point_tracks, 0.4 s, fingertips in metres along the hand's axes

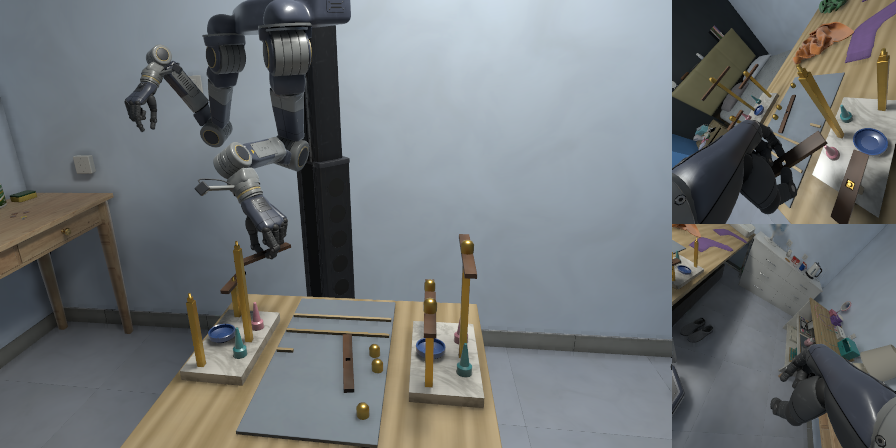R -608 -314 1550, 5 94 35, -46 33 -83, 15, tips 15 26 124, 15 68 125, 6 43 74, -10 41 66, -21 39 59. L -160 76 1096, 5 94 34, -69 -21 69, 7, tips 18 -31 107, 18 -61 108, 7 -44 64, -10 -42 57, -22 -41 52. Base. Camera 605, -5 -94 -34
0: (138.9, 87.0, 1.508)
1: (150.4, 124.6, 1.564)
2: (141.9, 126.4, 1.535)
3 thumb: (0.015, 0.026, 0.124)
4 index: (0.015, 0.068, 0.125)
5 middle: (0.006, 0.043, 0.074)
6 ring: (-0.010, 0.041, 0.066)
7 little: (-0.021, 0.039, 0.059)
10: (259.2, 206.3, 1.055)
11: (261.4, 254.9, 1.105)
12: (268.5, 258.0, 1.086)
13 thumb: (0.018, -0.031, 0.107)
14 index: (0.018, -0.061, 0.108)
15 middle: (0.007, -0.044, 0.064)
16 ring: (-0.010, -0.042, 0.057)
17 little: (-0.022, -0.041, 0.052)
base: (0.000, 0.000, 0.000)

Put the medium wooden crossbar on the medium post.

0: (138.7, 87.0, 1.508)
1: (150.2, 124.7, 1.564)
2: (141.8, 126.5, 1.535)
5 middle: (0.006, 0.043, 0.075)
6 ring: (-0.010, 0.041, 0.065)
7 little: (-0.022, 0.039, 0.059)
10: (253.1, 191.0, 1.031)
11: (257.8, 241.5, 1.080)
12: (260.5, 244.4, 1.063)
13 thumb: (0.017, -0.033, 0.105)
14 index: (0.019, -0.057, 0.107)
15 middle: (0.007, -0.045, 0.064)
16 ring: (-0.010, -0.043, 0.057)
17 little: (-0.021, -0.041, 0.052)
